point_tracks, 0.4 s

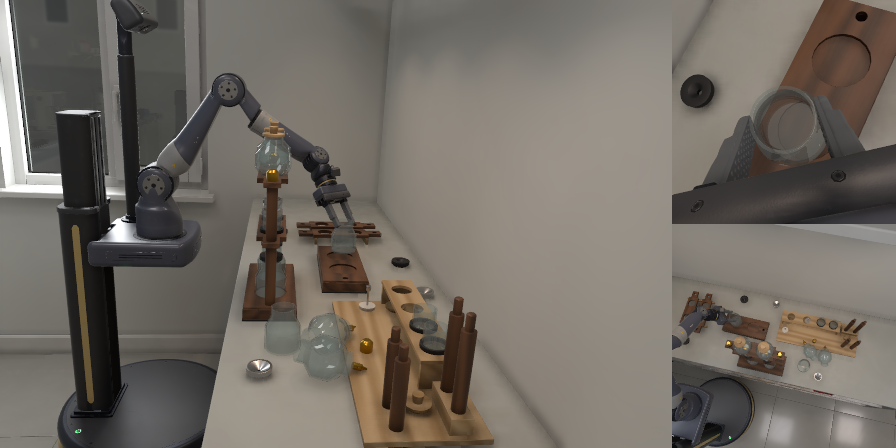R 25 -6 1588, 40 89 -22, -71 15 -69, 53. Base. Camera 1399, 5 -96 -28
0: (327.5, 187.2, 1.615)
1: (351.1, 219.4, 1.614)
2: (334.6, 222.8, 1.563)
base: (0.000, 0.000, 0.000)

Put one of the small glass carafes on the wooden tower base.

0: (324.5, 192.9, 1.612)
1: (346.9, 225.4, 1.607)
2: (332.5, 228.6, 1.563)
base: (0.000, 0.000, 0.001)
